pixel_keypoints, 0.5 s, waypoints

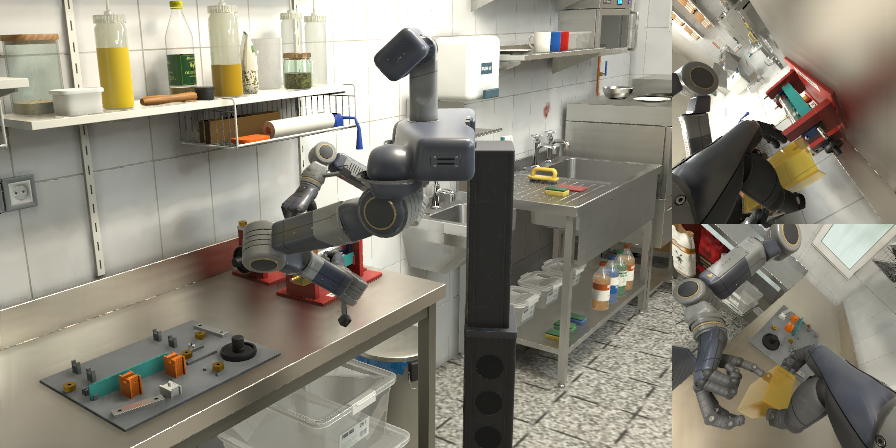R -89 33 1926, 3 97 23, -61 20 -77, 53, tips 15 12 124, 23 80 125, 7 80 125, -10 42 56, -22 41 51. L -67 122 1933, -81 -12 57, -59 21 -78, 78, tips 15 0 124, 23 -93 126, 6 -93 125, -10 -40 64, -22 -40 57. Base. Camera 768, -3 -97 -26

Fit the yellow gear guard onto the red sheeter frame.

R465452500473514497460520503t502523497i499489498m500488497r500500500l500500500 L515584454465584452484569452t500501500i500500500m500500500r500500501l501500502 B500500500
